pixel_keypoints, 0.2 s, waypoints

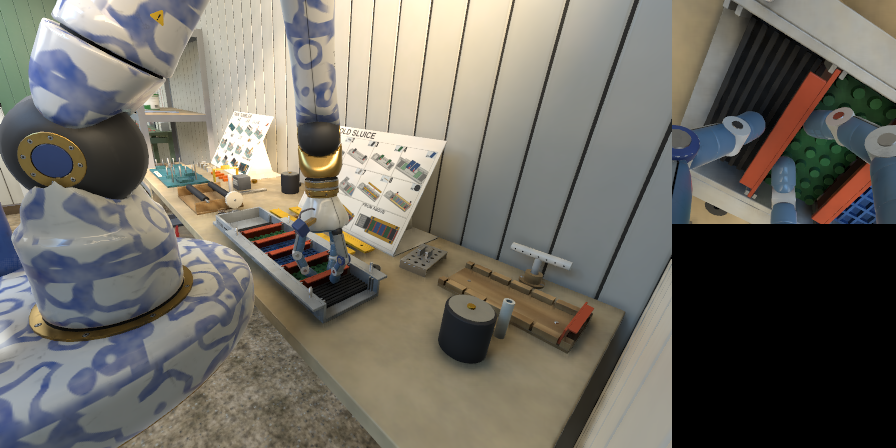R -19 90 587, 4 96 29, -63 -20 75, 32, tips 0 -24 147, 21 12 147, -21 12 147. Base. Camera 348, 4 -92 -38

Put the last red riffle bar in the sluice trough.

R486478500497575504482564497t500500500i499500500m501500500 B500500500
